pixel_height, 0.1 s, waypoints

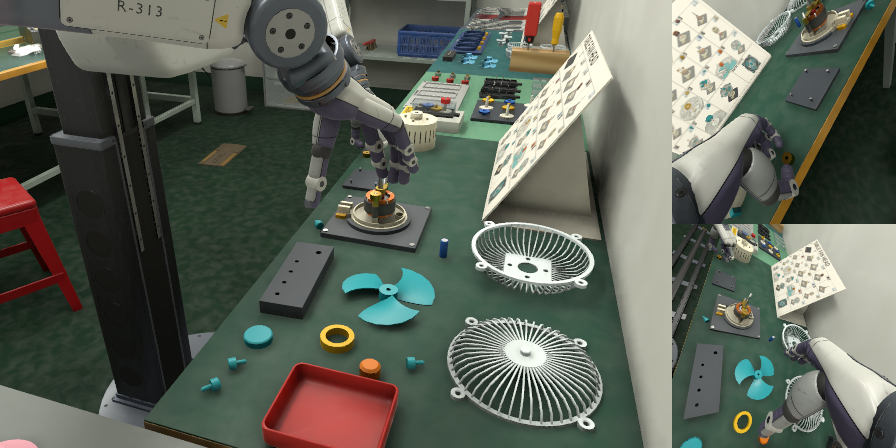R 19 266 586, 0 100 -1, 74 1 67, 96, tips 15 -12 123, 21 106 124, 4 106 125, -13 107 122, -28 104 102. L 73 452 1158, 0 100 0, -66 0 75, 15, tips 17 -26 106, 17 -68 108, 6 -44 74, -10 -40 66, -21 -39 60. Base. Camera 459, 0 48 88, 100 0 0

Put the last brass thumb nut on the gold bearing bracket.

R351182194500502500500 L367155002499501500500t500500500i500500500m501500499r500500500l500500500 B500500500
